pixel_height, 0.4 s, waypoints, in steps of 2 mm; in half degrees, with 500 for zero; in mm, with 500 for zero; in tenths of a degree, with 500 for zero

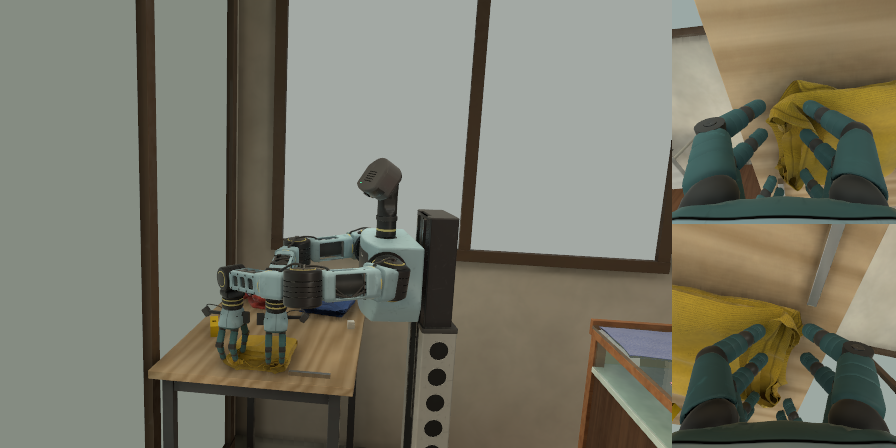R -148 606 1385, -1 100 4, 11 4 -99, 37, tips 19 -27 131, 19 27 131, -19 27 131, -19 -27 131. L -269 606 1398, 1 100 4, 21 -4 98, 38, tips 18 27 131, 19 -27 131, -19 -27 131, -19 27 131. Base. Camera 1450, 1 16 99, 100 -4 0

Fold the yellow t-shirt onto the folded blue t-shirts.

R273356419504481501499t500500500i500500500m500500500r500499500 L233352419504510500500t500500500i500500500m500499500r500500500 B500500500
